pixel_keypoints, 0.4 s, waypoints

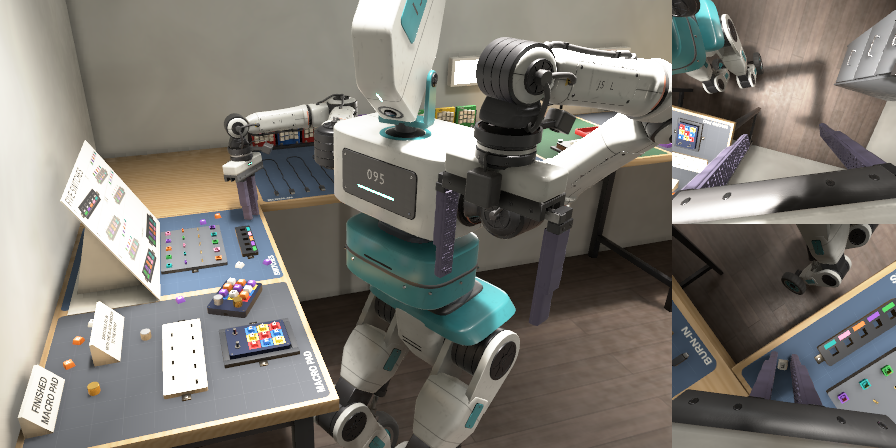R -247 -32 1630, 10 91 40, -43 40 -81, 25. L 185 77 680, 1 90 43, 65 32 -69, 128. Base. Camera 1492, -1 -90 -43

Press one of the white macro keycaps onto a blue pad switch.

R408424500417481494413484506 B500500500
